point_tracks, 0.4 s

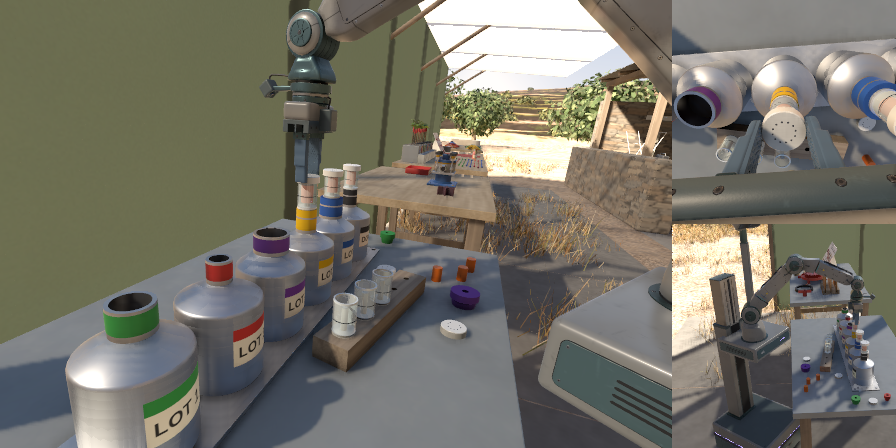R -51 -90 650, -6 96 27, 34 -24 91, 42. Base. Camera 338, 6 -96 -27
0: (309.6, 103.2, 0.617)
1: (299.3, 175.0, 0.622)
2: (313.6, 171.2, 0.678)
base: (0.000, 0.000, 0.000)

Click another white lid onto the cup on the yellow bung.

0: (309.3, 112.2, 0.621)
1: (300.4, 183.0, 0.631)
2: (311.9, 179.4, 0.677)
